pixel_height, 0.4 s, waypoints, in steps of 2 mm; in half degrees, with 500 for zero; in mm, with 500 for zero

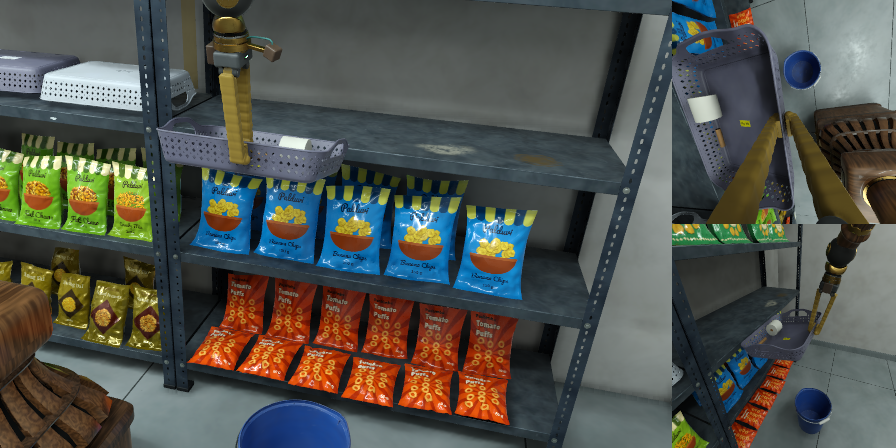R -171 382 1154, 5 98 18, -25 19 -95, 2. Camera 1365, 3 42 91, 100 -6 0

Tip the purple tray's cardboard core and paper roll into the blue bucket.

R241200450481507506498
